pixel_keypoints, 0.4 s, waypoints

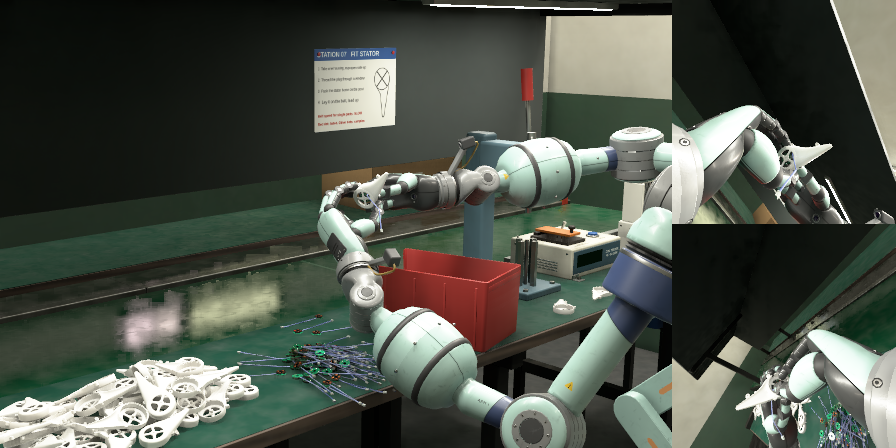R 57 -51 1591, -56 18 -81, -82 -4 57, 0, tips 15 36 124, 16 57 125, 6 43 74, -10 40 66. L 43 -43 1574, 42 -54 73, 86 50 -13, 34, tips 15 -19 124, 24 -67 126, 6 -67 125, -10 -43 56. Camera 539, 0 -98 -20

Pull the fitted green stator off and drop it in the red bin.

R567438499537454499527454499t500500500i501500500m500500500r500500500 L494520500535468501515451499t501483497i499509498m500508497r500501500
